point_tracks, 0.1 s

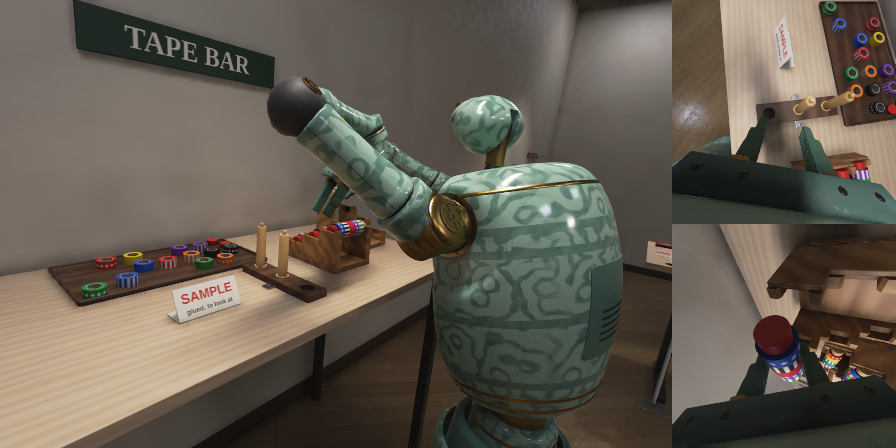R 24 -117 1290, -75 66 -3, 62 68 -38, 41. L -30 -34 826, -50 86 -6, -49 -23 84, 46. Base. Camera 345, 8 -97 -22
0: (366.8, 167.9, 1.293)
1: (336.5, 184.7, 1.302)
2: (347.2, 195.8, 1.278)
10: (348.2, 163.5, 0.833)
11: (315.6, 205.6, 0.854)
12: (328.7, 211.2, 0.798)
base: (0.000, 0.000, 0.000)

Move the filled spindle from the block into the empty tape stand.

0: (365.8, 172.3, 1.297)
1: (336.1, 189.4, 1.302)
2: (345.4, 199.2, 1.282)
10: (348.4, 163.5, 0.833)
11: (315.7, 205.6, 0.854)
12: (328.9, 211.1, 0.798)
